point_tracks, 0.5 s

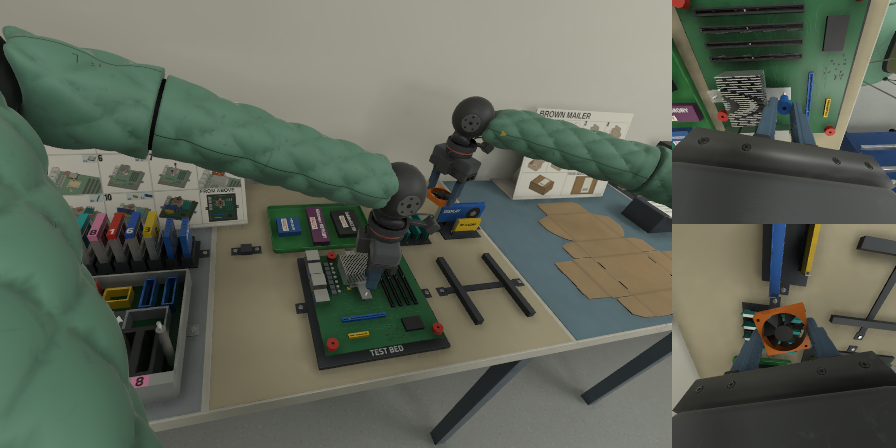R 275 -78 856, -14 76 63, 56 59 -59, 59. L 70 105 646, -14 76 64, -2 64 -77, 19. Base. Camera 1380, 14 -76 -64
0: (457.1, 152.3, 0.780)
1: (429.0, 185.6, 0.879)
2: (451.5, 201.7, 0.833)
10: (384.4, 231.0, 0.570)
11: (370.9, 283.7, 0.631)
12: (369.8, 268.8, 0.661)
base: (0.000, 0.000, 0.000)

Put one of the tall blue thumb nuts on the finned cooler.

0: (457.3, 152.2, 0.779)
1: (430.0, 186.0, 0.876)
2: (450.7, 201.0, 0.834)
10: (383.7, 233.3, 0.573)
11: (370.3, 284.6, 0.636)
12: (369.3, 271.6, 0.662)
